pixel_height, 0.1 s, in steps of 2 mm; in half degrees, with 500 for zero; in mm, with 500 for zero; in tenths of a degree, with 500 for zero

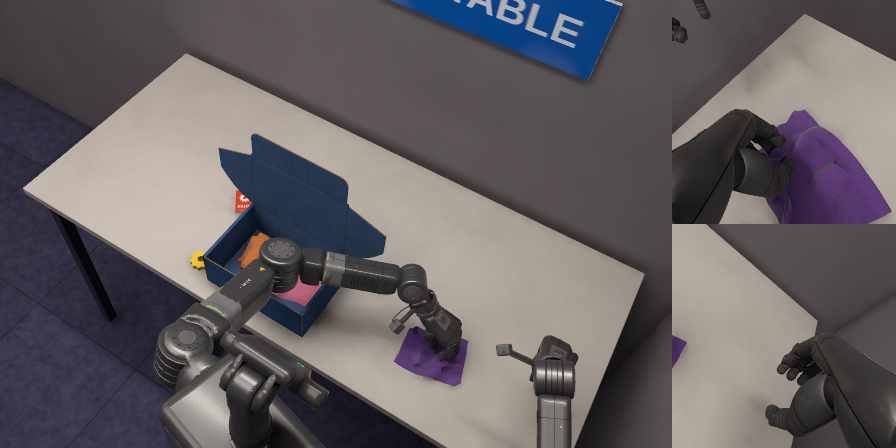R 494 1321 601, 3 100 6, 50 -7 86, 40, tips 14 19 124, 21 74 126, 4 74 125, -13 74 122, -27 77 110. L 308 1471 706, 1 100 -1, -85 2 53, 0, tips 18 -46 121, 21 -61 125, 5 -59 125, -13 -55 122, -28 -57 109. Base. Camera 2297, 3 81 59, 100 -4 0

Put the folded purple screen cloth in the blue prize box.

R537365488500500500501t500500500i500499500m500500500r500500500l500499500 L437347420500500500500t502474485i499522491m500508497r500500500l500501500 B500500500
